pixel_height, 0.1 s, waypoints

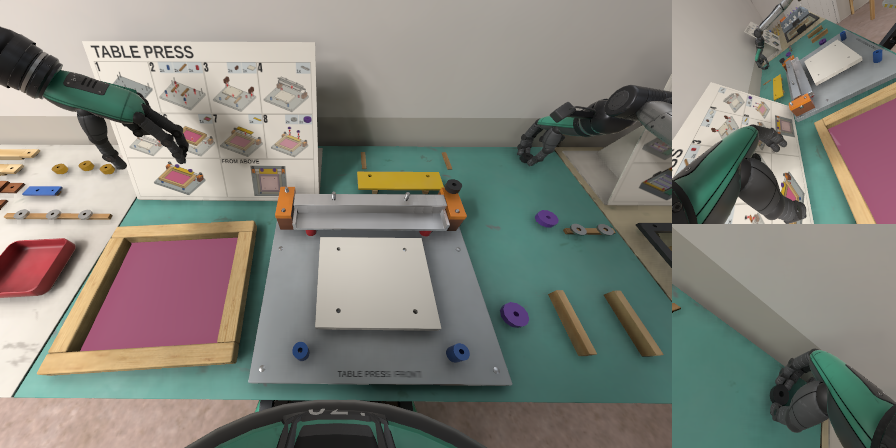R 500 421 511, 0 100 0, 0 0 100, 24, tips 15 27 125, 24 66 126, 6 66 126, -10 40 66, -21 39 60. L -321 283 337, -1 100 0, -97 -1 -26, 82, tips 14 2 124, 24 -95 125, 7 -95 125, -10 -40 66, -21 -39 59. Base. Head 0 46. Camera 440, 0 82 57, 100 0 0

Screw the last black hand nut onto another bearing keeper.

R528155018500500500485t501510497i499494498m500494497r500500498l500500499 L149157156500499500501t500500500i500500500m500500500r500500499l500500500 B500500500 E500497
